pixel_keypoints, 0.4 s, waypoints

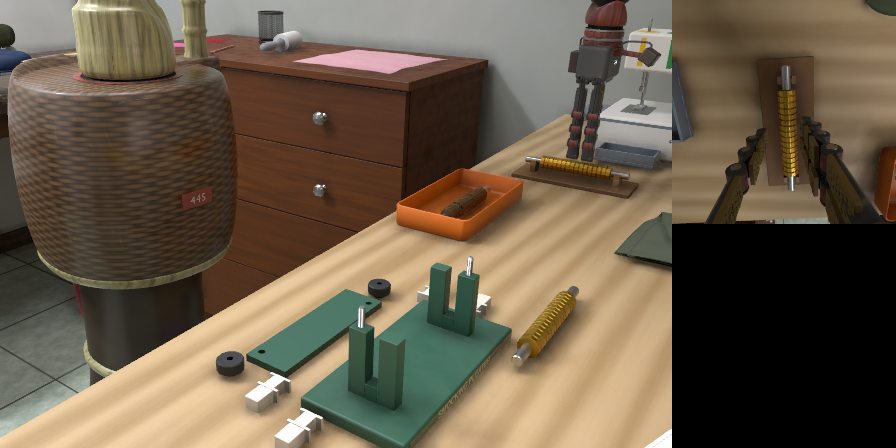R 451 -142 1183, -2 92 38, -58 30 -76, 40. Camera 383, 1 -93 -38

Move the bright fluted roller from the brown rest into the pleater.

R749301508743394507734405507
